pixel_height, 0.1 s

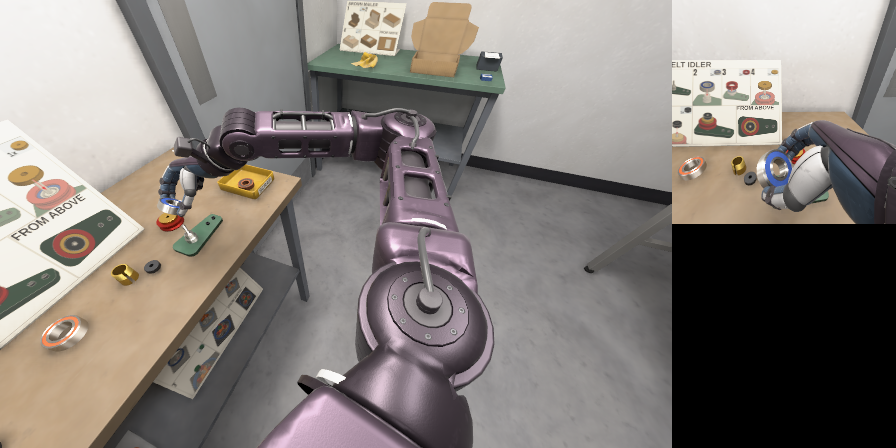R -306 314 337, -44 76 -48, -75 -3 66, 40, tips 13 12 104, 20 65 105, 5 64 105, -9 36 47, -18 35 43. Base. Camera 477, 0 74 67, 100 0 0

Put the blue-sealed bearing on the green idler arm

R173202156515492490485t501524494i499489498m500488497r500499500l500500500 B500500500
